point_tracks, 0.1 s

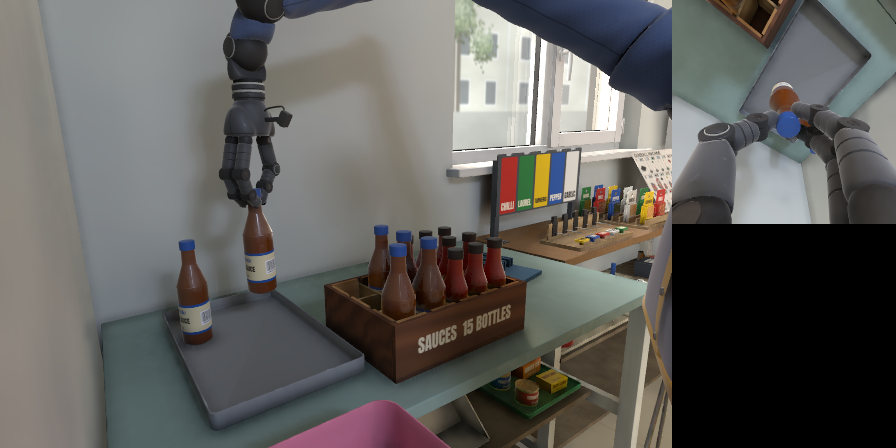R -155 -54 772, 2 98 21, -45 19 -87, 13, tips 0 -17 175, 15 18 177, -15 19 177. Base. Camera 387, -4 -98 -21
0: (250.2, 131.1, 0.748)
1: (259.7, 193.8, 0.787)
2: (248.9, 196.2, 0.758)
3: (0.000, -0.017, 0.175)
4: (0.015, 0.018, 0.177)
5: (-0.015, 0.019, 0.177)
base: (0.000, 0.000, 0.000)

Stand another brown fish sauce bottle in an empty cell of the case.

0: (272.6, 116.0, 0.727)
1: (279.7, 181.5, 0.760)
2: (273.5, 182.7, 0.742)
3: (0.000, 0.004, 0.164)
4: (0.015, 0.002, 0.170)
5: (-0.015, 0.001, 0.170)
